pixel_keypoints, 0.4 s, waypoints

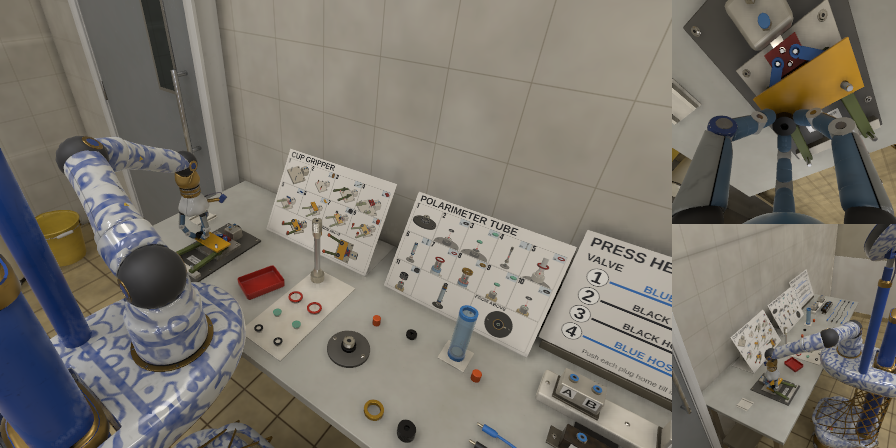R -446 29 1291, -1 82 57, -18 56 -81, 25, tips 0 -19 146, 16 12 146, -18 11 147. Base. Camera 1631, 2 -82 -57

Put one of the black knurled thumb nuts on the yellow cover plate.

R358465501362505502367518500t500494500i507502499m495503499 B500500500
